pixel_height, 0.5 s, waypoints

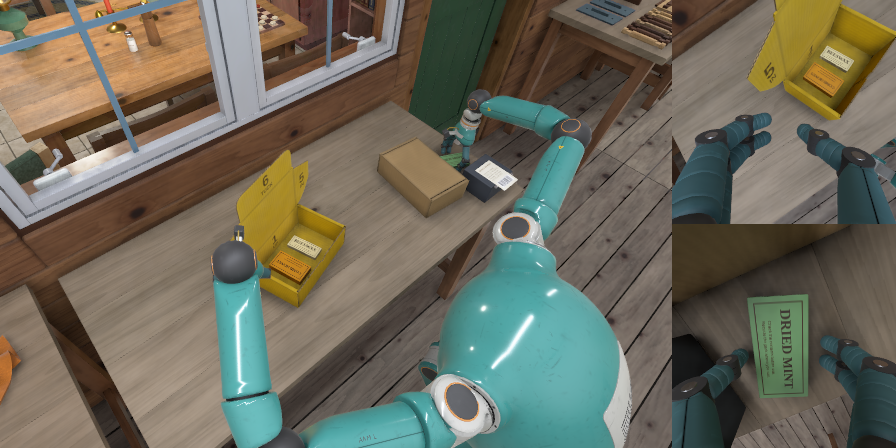R 452 989 1081, -10 100 -3, -29 0 96, 79, tips 0 -49 146, 12 48 147, -12 47 146. L -169 779 467, -13 89 44, 99 11 7, 28, tips 0 23 146, 12 -22 147, -12 -22 147. Base. Camera 1006, 3 79 62, 100 -4 0

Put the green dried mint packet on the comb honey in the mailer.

R452158018499500500491t500506499i500496499m500496500 L242273227t500500500i500500500m500500500 B500500500
